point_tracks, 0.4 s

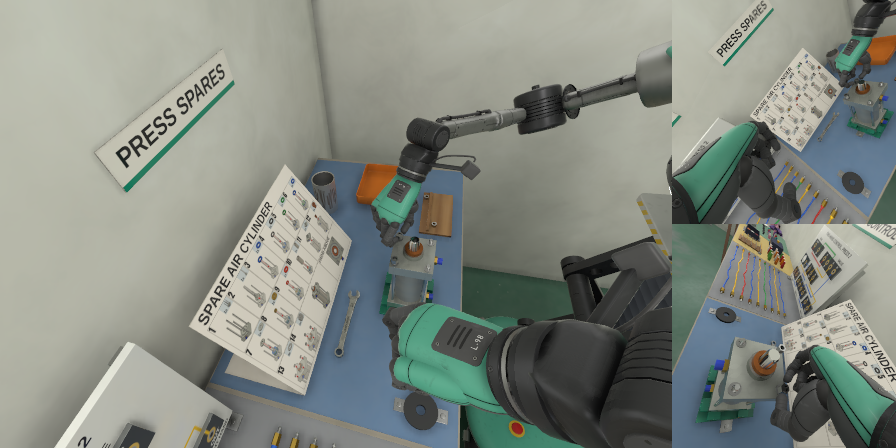R 135 30 692, 11 67 74, -68 59 -44, 8, tips 18 30 107, 18 63 108, 6 44 72, -10 41 61, -22 40 57. L 105 153 344, 9 67 74, 77 43 -48, 32, tips 16 -15 108, 16 -79 108, 6 -43 74, -10 -40 66, -21 -39 59. Base. Camera 729, -10 -67 -74
0: (399.2, 196.5, 0.604)
1: (401.0, 232.8, 0.698)
2: (393.3, 240.8, 0.686)
3: (0.018, 0.030, 0.107)
4: (0.018, 0.063, 0.108)
5: (0.006, 0.044, 0.072)
6: (-0.010, 0.041, 0.061)
7: (-0.022, 0.040, 0.057)
10: (453.1, 314.5, 0.256)
11: (455.3, 381.1, 0.332)
12: (411.5, 350.3, 0.357)
13: (0.016, -0.015, 0.108)
14: (0.016, -0.079, 0.108)
15: (0.006, -0.043, 0.074)
16: (-0.010, -0.040, 0.066)
17: (-0.021, -0.039, 0.059)
base: (0.000, 0.000, 0.000)

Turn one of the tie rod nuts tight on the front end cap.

0: (399.4, 197.0, 0.603)
1: (397.4, 234.2, 0.697)
2: (397.1, 241.5, 0.684)
3: (0.018, 0.033, 0.107)
4: (0.018, 0.058, 0.108)
5: (0.006, 0.044, 0.074)
6: (-0.010, 0.040, 0.066)
7: (-0.021, 0.039, 0.059)
10: (452.8, 314.9, 0.256)
11: (455.0, 381.4, 0.332)
12: (411.3, 350.5, 0.357)
13: (0.016, -0.014, 0.108)
17: (-0.021, -0.039, 0.060)
